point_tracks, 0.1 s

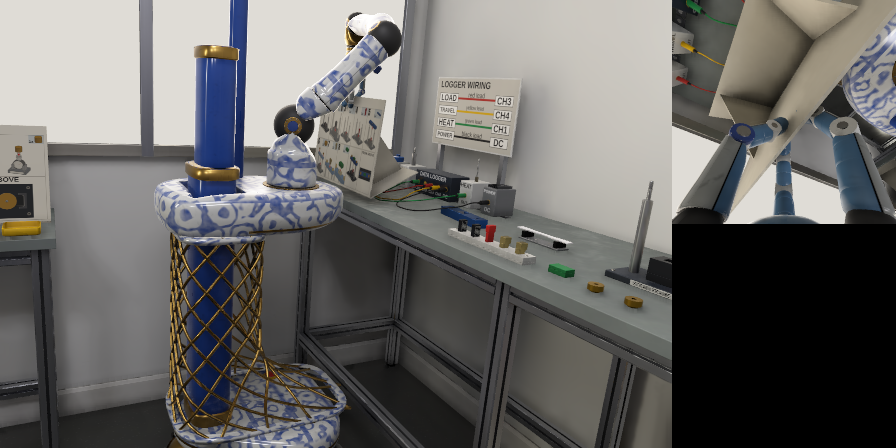R 50 -405 1860, -8 97 24, -88 5 -47, 17, tips 0 -2 145, 21 12 148, -20 11 146. Base. Camera 1190, 7 -97 -23
0: (352.8, 65.1, 1.831)
1: (354.6, 102.5, 1.869)
2: (345.0, 101.9, 1.851)
3: (0.000, -0.002, 0.145)
4: (0.021, 0.012, 0.148)
5: (-0.020, 0.011, 0.146)
base: (0.000, 0.000, 0.000)

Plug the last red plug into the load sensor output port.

0: (352.0, 67.6, 1.834)
1: (353.7, 104.9, 1.871)
2: (344.4, 104.4, 1.854)
3: (0.000, 0.013, 0.135)
4: (0.019, 0.000, 0.145)
5: (-0.016, -0.001, 0.142)
